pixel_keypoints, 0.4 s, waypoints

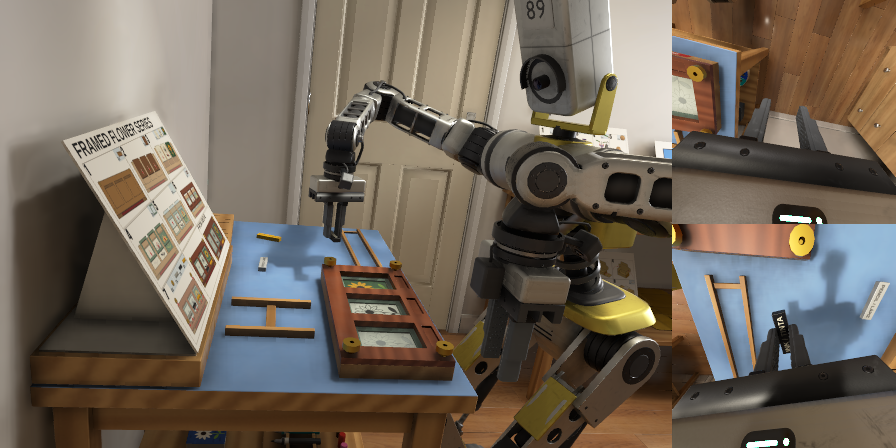R -8 16 1088, -10 95 28, -92 2 -40, 15. L 183 150 553, -10 95 28, 11 30 -95, 36. Base. Camera 403, 10 -95 -28

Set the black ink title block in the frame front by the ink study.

R521433443516514451509518442 L684548500 B500500500
